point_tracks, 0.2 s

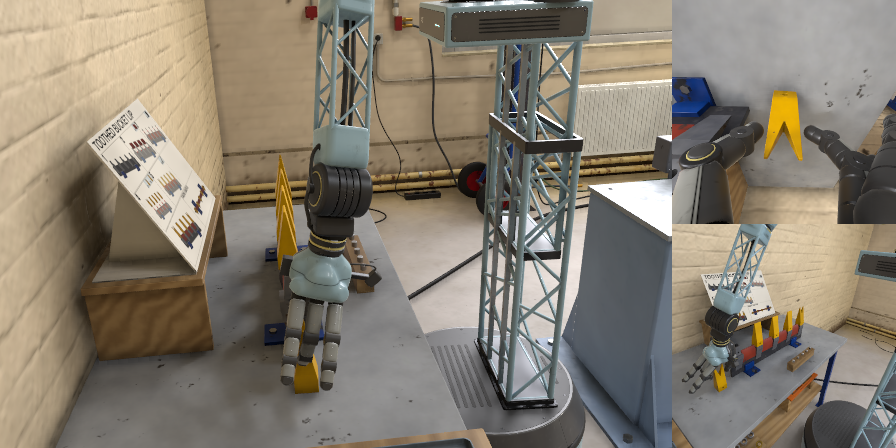R -54 201 1022, -21 91 35, 7 37 -93, 54, tips 0 -40 175, 30 124 157, 0 38 178, -30 122 159. Camera 660, -4 -93 -37
0: (317.7, 278.4, 0.980)
1: (303.1, 328.4, 1.057)
2: (303.9, 352.3, 0.988)
3: (0.000, -0.040, 0.175)
4: (0.030, 0.124, 0.157)
5: (0.000, 0.038, 0.178)
6: (-0.030, 0.122, 0.159)

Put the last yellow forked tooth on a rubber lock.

0: (317.8, 278.3, 0.980)
1: (303.2, 329.5, 1.053)
2: (303.9, 350.8, 0.992)
3: (0.000, -0.036, 0.176)
5: (0.000, 0.033, 0.178)
6: (-0.030, 0.124, 0.157)
